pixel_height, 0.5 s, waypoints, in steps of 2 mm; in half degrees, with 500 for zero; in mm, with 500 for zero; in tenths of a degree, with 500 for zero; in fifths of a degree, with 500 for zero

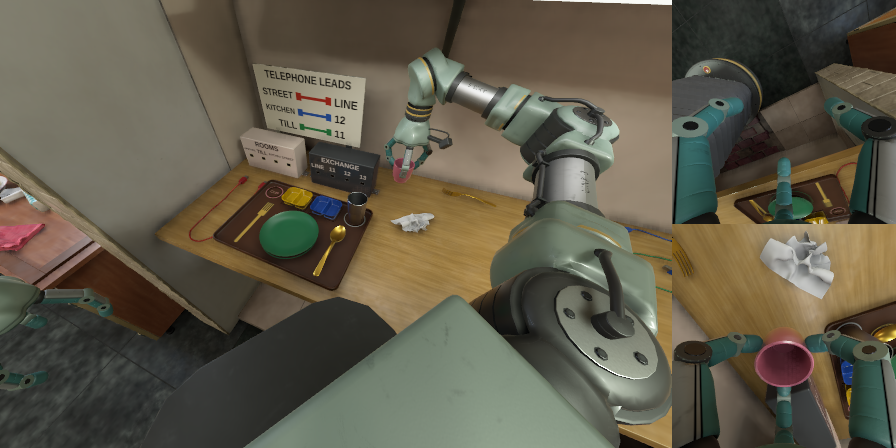R 198 388 555, 0 100 0, -97 0 -25, 52, tips 0 -34 138, 29 17 138, -29 17 138. L -451 396 105, 0 100 0, -94 0 33, 101, tips 0 59 147, 51 -30 147, -51 -29 147. Base. Head -31 49. Camera 1327, 0 75 66, 100 0 0

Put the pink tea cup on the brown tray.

R414170470500503500485t500506498i491496496m509496497 L059333466500500500501i501500500m499500500 B513510513 E501500
